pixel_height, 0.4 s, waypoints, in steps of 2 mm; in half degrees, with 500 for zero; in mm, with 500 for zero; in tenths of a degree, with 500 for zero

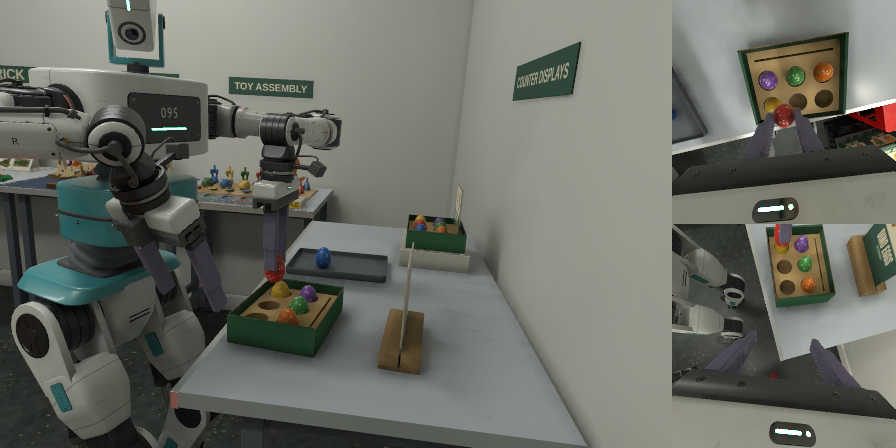R -204 279 663, 21 91 36, 87 0 -50, 100. L -106 302 900, 0 100 1, -25 1 -97, 38. Base. Camera 1200, 1 24 97, 100 -5 0

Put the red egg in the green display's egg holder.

R190291460500500500500 L269272442499500500497
